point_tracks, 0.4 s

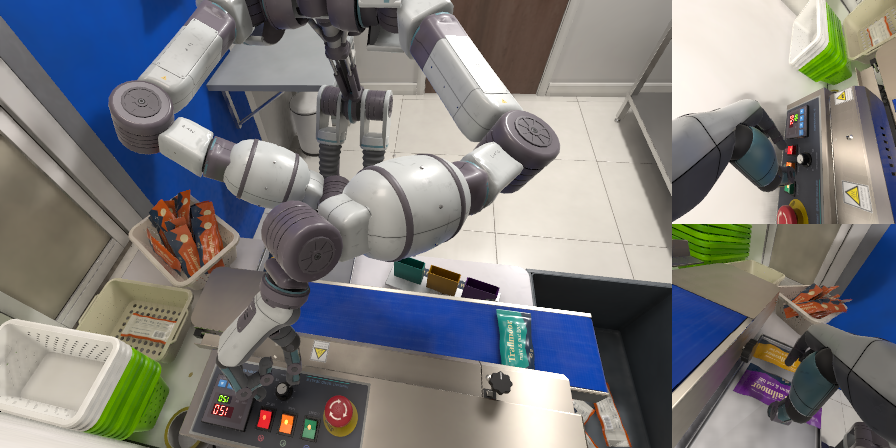R -104 106 1018, 6 75 66, -97 -11 22, 48, tips 22 11 153, 21 105 154, 8 55 93. L -95 244 557, 28 85 46, 91 -38 16, 19, tips 21 -31 153, 23 -85 155, 9 -54 92. Base. Camera 916, -12 -61 -79
0: (291.9, 229.2, 0.939)
1: (309.5, 262.3, 1.011)
2: (286.7, 259.1, 1.025)
3: (0.022, 0.011, 0.153)
4: (0.021, 0.105, 0.154)
5: (0.008, 0.055, 0.093)
10: (243.0, 325.6, 0.502)
11: (285.2, 375.8, 0.560)
12: (261.7, 387.2, 0.554)
13: (0.021, -0.031, 0.153)
14: (0.023, -0.085, 0.155)
15: (0.009, -0.054, 0.092)
base: (0.000, 0.000, 0.000)

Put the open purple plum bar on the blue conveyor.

0: (294.2, 239.3, 0.965)
1: (311.2, 271.4, 1.035)
2: (288.8, 268.0, 1.051)
3: (0.022, 0.012, 0.153)
10: (243.1, 325.4, 0.502)
11: (285.4, 375.6, 0.560)
12: (261.7, 387.0, 0.553)
13: (0.021, -0.030, 0.153)
14: (0.023, -0.086, 0.155)
